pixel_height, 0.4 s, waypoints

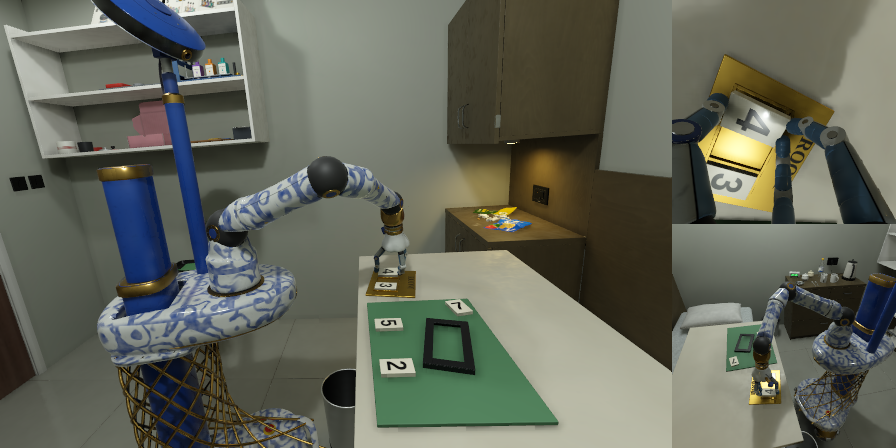R 184 431 1029, 10 98 19, 96 -4 -29, 51, tips 0 -75 146, 12 5 147, -12 6 146. Base. Camera 462, -2 24 97, 100 8 0

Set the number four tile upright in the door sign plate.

R396269030500500500502t500494501i496494496m498490500 B500500500
